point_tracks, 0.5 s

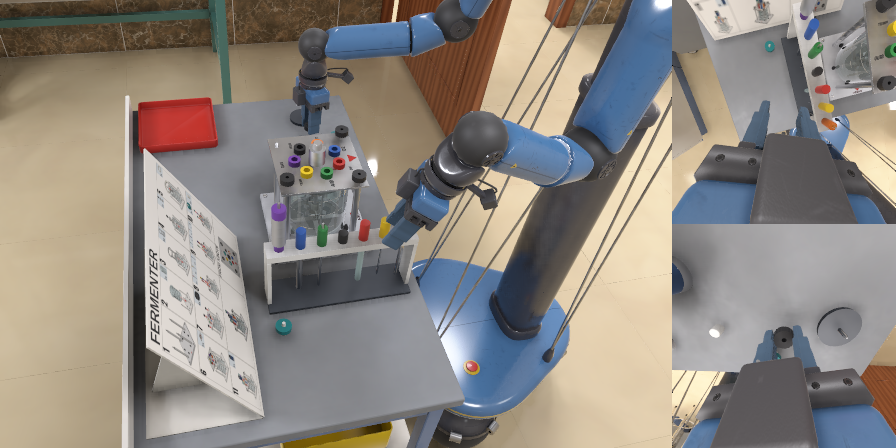R -65 -251 1511, -7 69 72, -46 -66 59, 26. L 96 10 967, -45 57 69, 19 -69 70, 40. Base. Camera 959, 7 -69 -72
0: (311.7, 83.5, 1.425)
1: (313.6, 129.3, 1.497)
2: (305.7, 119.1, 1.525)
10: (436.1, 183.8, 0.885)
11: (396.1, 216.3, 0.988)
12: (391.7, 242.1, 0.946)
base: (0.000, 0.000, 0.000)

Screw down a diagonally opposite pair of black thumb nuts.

0: (302.3, 74.2, 1.318)
1: (305.3, 119.1, 1.404)
2: (296.9, 118.1, 1.405)
10: (411.0, 143.9, 0.954)
11: (369.2, 192.8, 1.031)
12: (395.8, 214.6, 1.003)
